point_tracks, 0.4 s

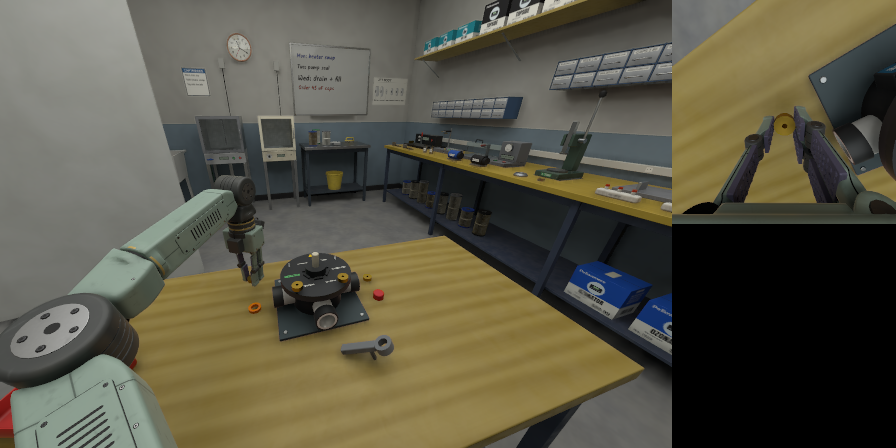R -236 144 657, 0 91 42, 97 10 -23, 24. Base. Camera 469, 0 -90 -43
0: (243.4, 236.5, 0.606)
1: (243.6, 273.1, 0.662)
2: (257.7, 275.6, 0.652)
base: (0.000, 0.000, 0.000)

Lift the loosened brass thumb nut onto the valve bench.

0: (245.5, 247.9, 0.621)
1: (248.0, 281.5, 0.682)
2: (256.6, 286.7, 0.661)
